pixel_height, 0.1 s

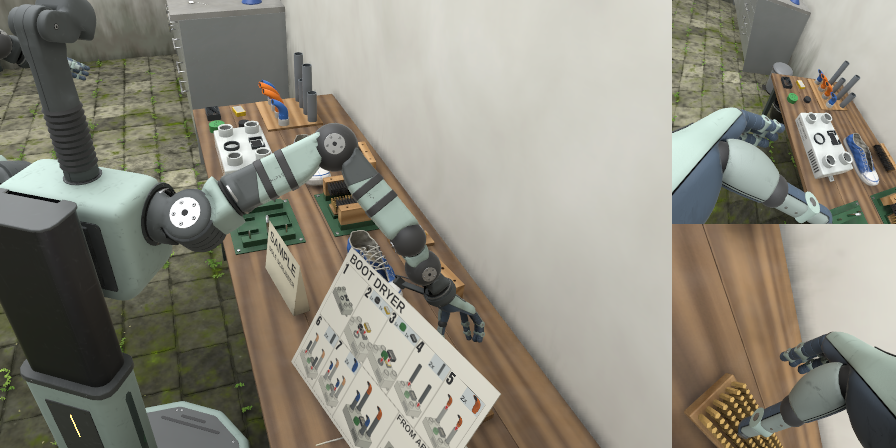R 258 885 810, 2 91 -42, 88 18 44, 73, tips 15 -2 106, 18 82 107, 3 86 105, -10 86 102. L -649 517 1392, 90 42 11, 28 -38 -88, 81, tips 13 10 103, 18 -89 104, 3 -89 105, -11 -90 102. Base. Camera 967, 0 59 81, 100 -1 0

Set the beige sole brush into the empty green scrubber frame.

R455337099500500500504t497496499i500503498m500500500r500500500 L081068449500500500500 B500500500
